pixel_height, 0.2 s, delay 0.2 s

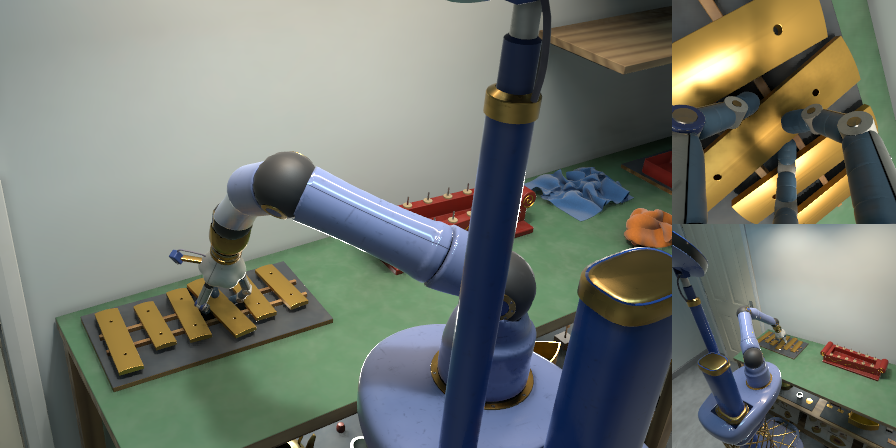R -206 1006 1337, -19 93 30, 50 -17 85, 31, tips 0 -32 146, 5 3 137, -26 19 146. Base. Camera 1042, 2 52 85, 100 -4 0

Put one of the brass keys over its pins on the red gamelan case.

R217285063500500500479t500524490i493496498m528476483 B500500500
